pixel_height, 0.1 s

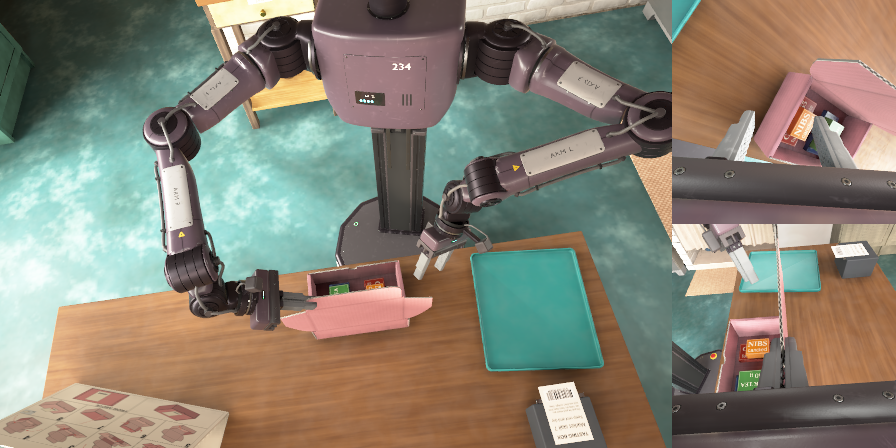R -173 949 331, 85 53 8, 10 -2 -99, 2. L 84 1051 436, -32 87 -37, -74 -47 -47, 59. Base. Camera 1207, -11 88 47, 99 12 0

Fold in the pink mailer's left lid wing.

R309300257488500499499 L430268157501497502500 B500500500
